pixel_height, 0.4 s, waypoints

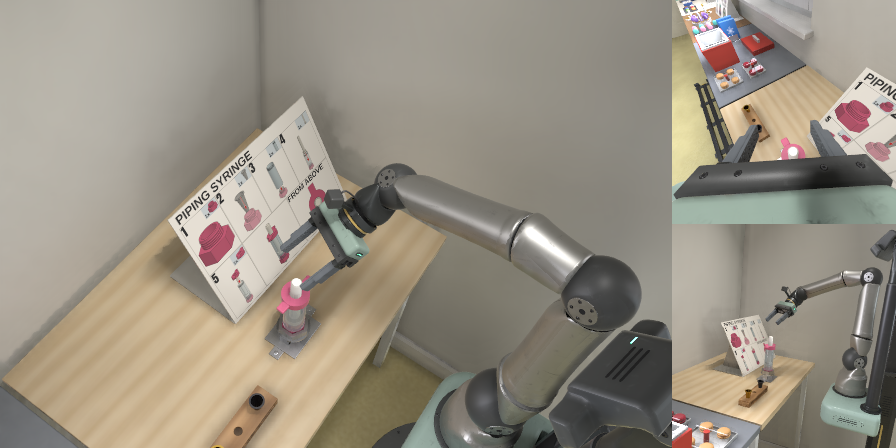R 15 990 569, -70 62 -35, -45 0 89, 74. Camera 1300, 7 83 55, 100 -8 0

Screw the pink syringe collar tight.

done
